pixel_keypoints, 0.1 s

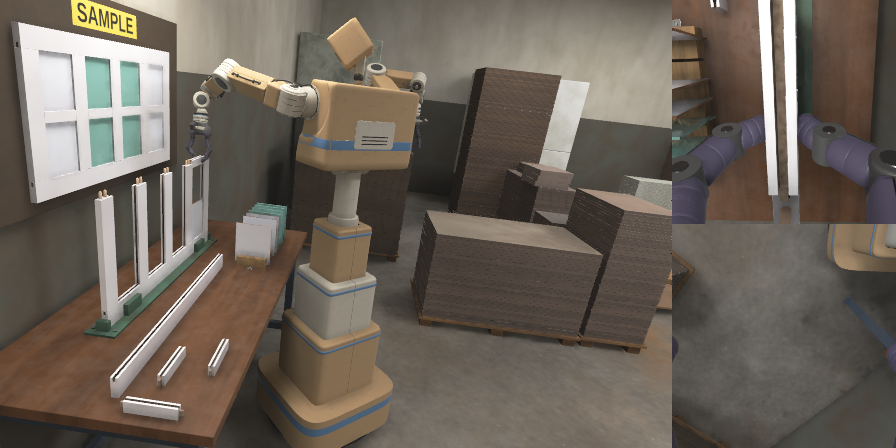R 357 -385 2083, -11 95 30, -79 10 -60, 126, tips 0 -74 146, 0 74 147. L -566 -268 1751, -7 99 10, -100 -8 5, 11, tips 0 13 145, 0 -14 146. Base. Camera 1453, 11 -95 -30

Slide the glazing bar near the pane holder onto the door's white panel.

R575345500581382500561382500 L363366497360409503365410503t500471483i500545467 B500500500
